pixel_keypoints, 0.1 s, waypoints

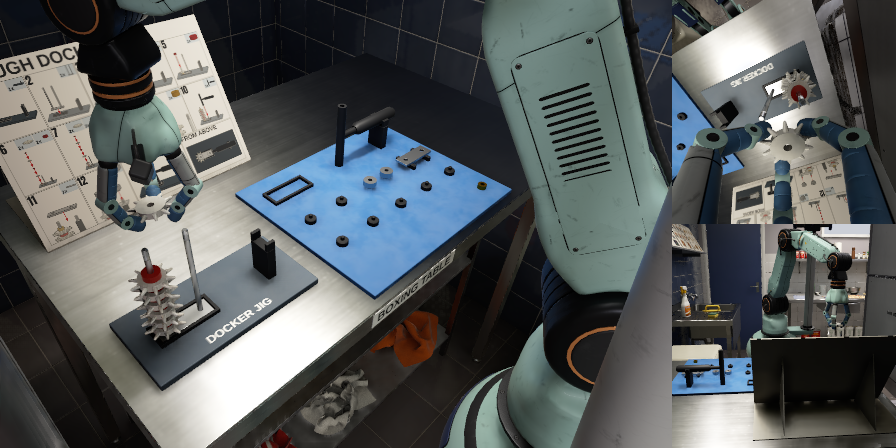R -221 -18 616, -4 75 65, -99 -13 9, 34, tips 0 -23 145, 23 11 146, -23 11 146. Base. Camera 598, 4 -76 -65

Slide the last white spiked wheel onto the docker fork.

R288353489327487491296481488t500500500i496499499m505499498 B500500500
